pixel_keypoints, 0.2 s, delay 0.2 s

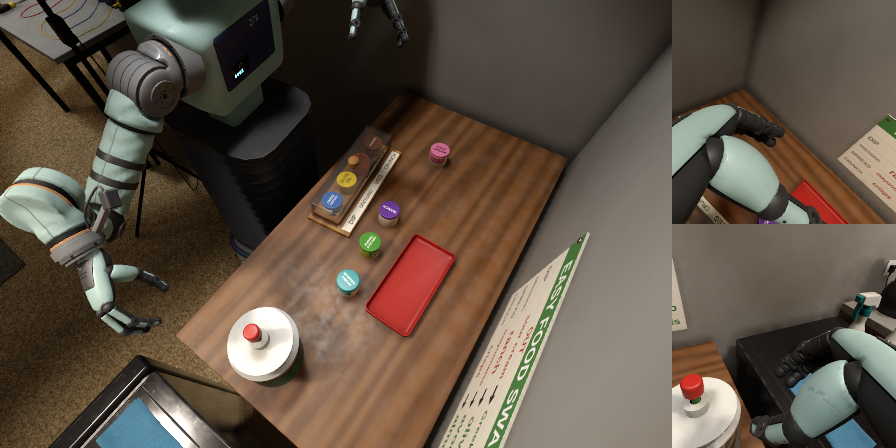R -271 121 516, 62 41 67, 2 84 -54, 40, tips 12 13 104, 17 66 105, 3 66 105. L 71 -310 564, 18 98 -1, -89 16 -43, 81, tips 13 10 103, 18 -89 104, 3 -89 105. Camera 778, -4 -52 -86

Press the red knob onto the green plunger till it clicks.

done
